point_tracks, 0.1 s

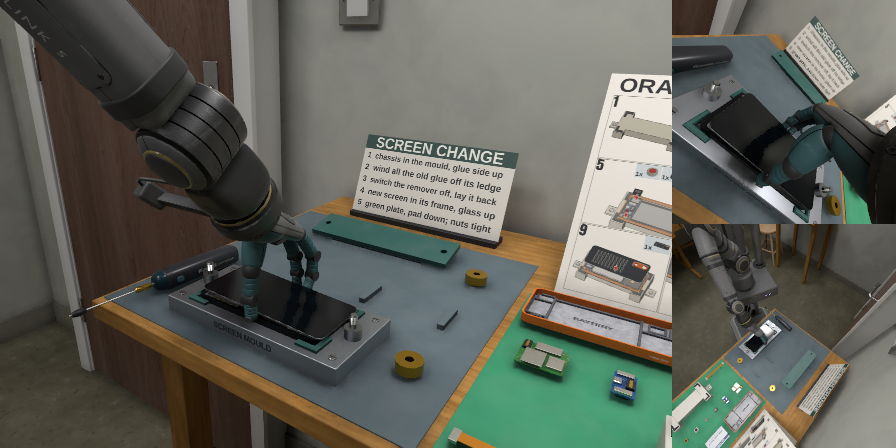R -63 76 517, -3 93 37, 57 -29 77, 69, tips 11 -2 105, 18 79 106, 3 80 106. Base. Camera 286, 2 -94 -34
0: (274.7, 186.9, 0.473)
1: (247.2, 310.7, 0.483)
2: (302.0, 277.6, 0.551)
3: (0.011, -0.002, 0.105)
4: (0.018, 0.079, 0.106)
5: (0.003, 0.080, 0.106)
base: (0.000, 0.000, 0.000)

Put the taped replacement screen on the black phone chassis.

0: (274.5, 187.7, 0.473)
1: (247.0, 311.3, 0.483)
2: (301.7, 278.3, 0.551)
4: (0.018, 0.080, 0.106)
5: (0.003, 0.082, 0.106)
